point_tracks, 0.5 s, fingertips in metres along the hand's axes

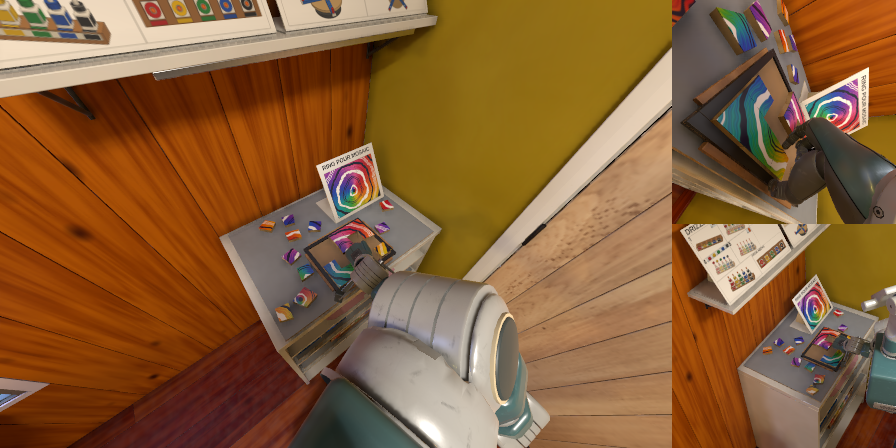R 93 131 762, 41 34 84, -55 -65 53, 33, tips 14 14 124, 15 79 126, 7 45 63, -10 43 56, -22 41 51. Base. Head -53 49. Camera 1557, 0 -65 -76
0: (349.6, 253.6, 0.661)
1: (367.1, 267.4, 0.748)
2: (357.5, 255.9, 0.776)
3 thumb: (0.014, 0.014, 0.124)
4 index: (0.015, 0.079, 0.126)
5 middle: (0.007, 0.045, 0.063)
6 ring: (-0.010, 0.043, 0.056)
7 little: (-0.022, 0.041, 0.051)
base: (0.000, 0.000, 0.000)
head: (-0.924, 0.855)

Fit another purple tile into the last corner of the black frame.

0: (349.7, 251.8, 0.653)
1: (367.2, 265.8, 0.741)
2: (357.8, 254.6, 0.768)
3 thumb: (0.014, 0.015, 0.124)
4 index: (0.015, 0.078, 0.125)
5 middle: (0.007, 0.043, 0.074)
6 ring: (-0.010, 0.041, 0.063)
7 little: (-0.022, 0.040, 0.057)
head: (-0.923, 0.853)
